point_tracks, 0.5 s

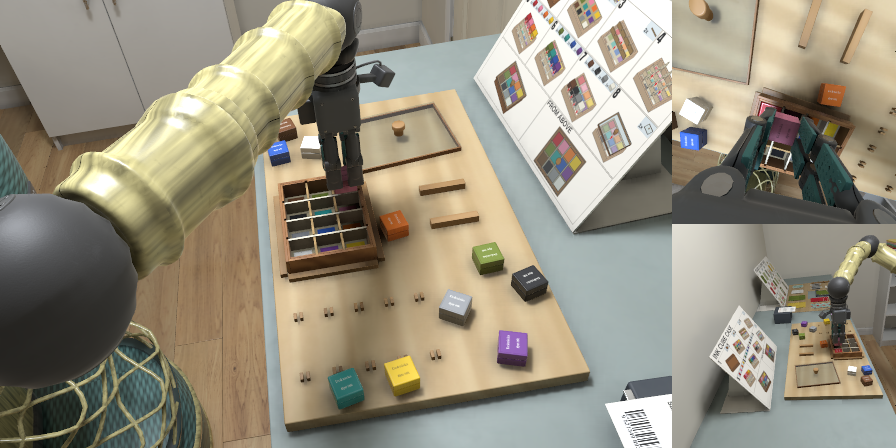R 9 -82 901, 10 69 72, 15 70 -70, 32. Camera 691, -10 -70 -71
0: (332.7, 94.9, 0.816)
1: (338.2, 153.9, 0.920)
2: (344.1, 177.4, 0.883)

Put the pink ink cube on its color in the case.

0: (336.3, 107.1, 0.816)
1: (343.6, 172.5, 0.908)
2: (345.7, 181.7, 0.893)
